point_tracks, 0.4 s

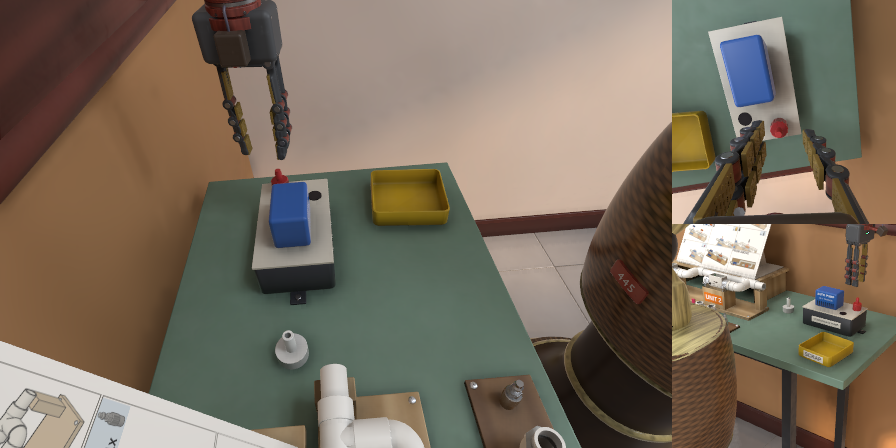R -108 -125 564, 5 71 70, -100 -1 9, 43. Camera 474, -5 -71 -70
0: (244.2, 56.9, 0.480)
1: (283.1, 138.9, 0.562)
2: (241.3, 139.3, 0.567)

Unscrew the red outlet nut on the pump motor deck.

0: (248.6, 64.6, 0.491)
1: (284.8, 144.7, 0.571)
2: (246.8, 143.8, 0.578)
